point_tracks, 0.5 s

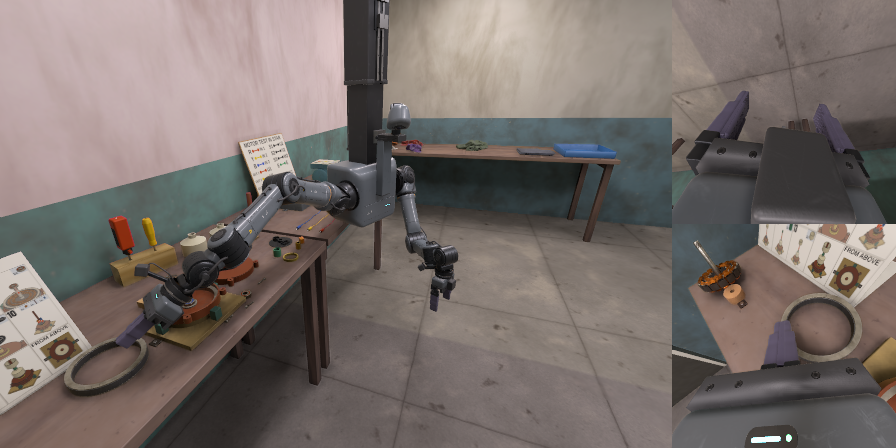R -454 250 672, -67 70 -24, -58 -29 76, 0. L 417 310 1243, 3 92 38, -70 29 -65, 94. Base. Camera 1374, -3 -92 -38
0: (169.4, 296.9, 0.701)
1: (125.1, 341.6, 0.664)
2: (124.5, 336.2, 0.679)
10: (442.4, 274.7, 1.197)
11: (432.1, 307.2, 1.206)
12: (446.0, 294.4, 1.280)
base: (0.000, 0.000, 0.000)

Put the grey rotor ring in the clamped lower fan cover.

0: (161.1, 296.5, 0.705)
1: (126.0, 350.9, 0.655)
2: (119.2, 337.9, 0.690)
10: (442.5, 274.7, 1.197)
11: (432.2, 307.2, 1.206)
12: (446.1, 294.4, 1.280)
